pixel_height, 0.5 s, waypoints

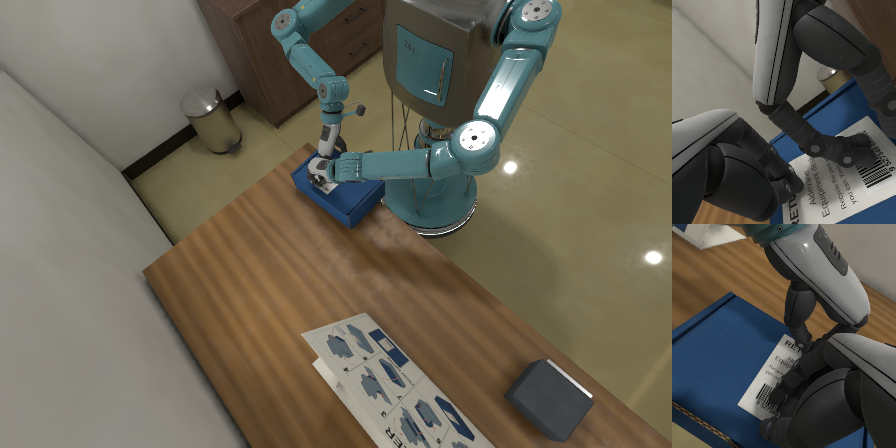R -105 867 670, 30 95 -7, -67 16 -72, 12, tips 15 32 125, 21 61 125, 4 58 123. L -165 868 609, -16 98 10, 83 19 -53, 0, tips 12 -49 120, 20 -48 125, 2 -49 123. Base. Camera 960, -12 88 46, 99 14 0

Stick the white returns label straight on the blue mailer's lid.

R342161095499501502517t500492500i500509500m499517504 L322181091499498498506t501516502i506488503m499488505 B500500500
